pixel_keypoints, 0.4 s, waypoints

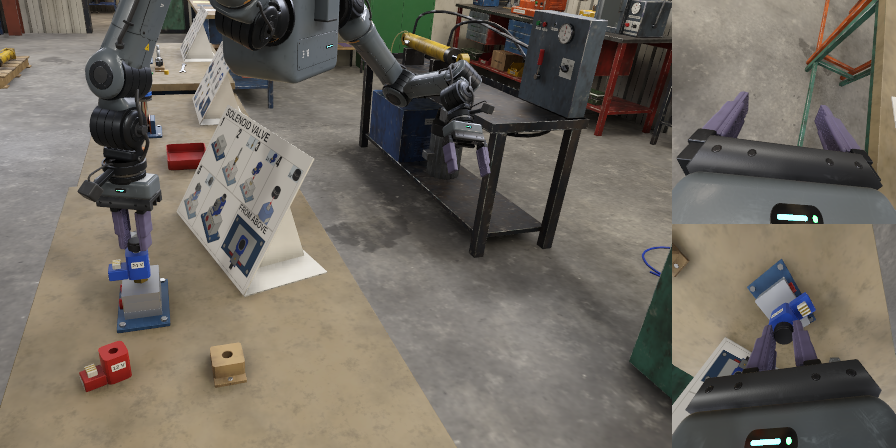R -355 30 963, -4 89 45, -99 -9 8, 27. L 341 -140 1393, 9 96 -27, -90 -4 -44, 94. Base. Camera 619, 5 -89 -45

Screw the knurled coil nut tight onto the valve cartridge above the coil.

R291432502303529496298522508 L624354500 B500500500
